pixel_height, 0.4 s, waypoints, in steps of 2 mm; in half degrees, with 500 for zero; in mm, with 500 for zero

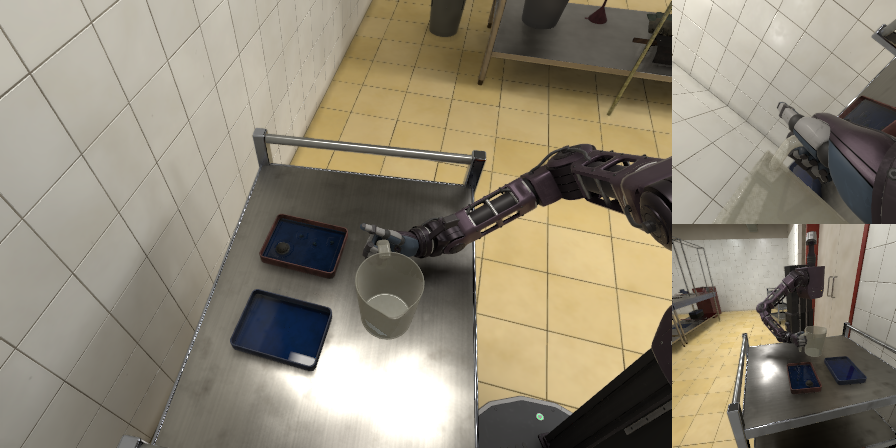R 49 694 448, -52 -15 -84, -84 -9 53, 0, tips 54 80 67, 16 33 55, 4 34 54, -7 30 50, -14 28 51. Camera 1641, -1 79 61, 100 2 0

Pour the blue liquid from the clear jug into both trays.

R368262469499500499501t500500500i500499501m501500500r498501499l502501499
